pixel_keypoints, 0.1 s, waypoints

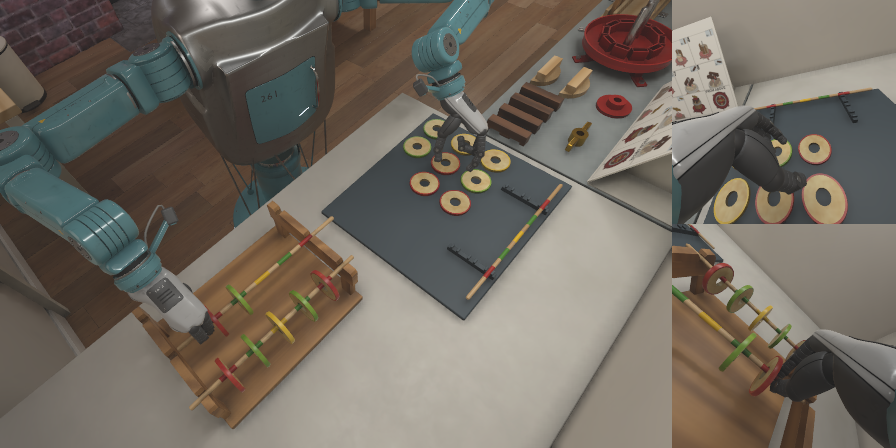R -216 168 675, 7 56 83, 71 56 -43, 0, tips 15 37 125, 16 55 126, 6 44 67. L 250 -133 865, -16 81 57, -93 -32 19, 34, tips 15 -13 125, 15 -80 126, 6 -43 74. Base. Camera 742, -7 -56 -83

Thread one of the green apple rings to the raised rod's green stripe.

R340607501365644501371657501t500506498i501494498m500500500 L636323500605400499627410500t500497500i500502499m500500500 B500500500
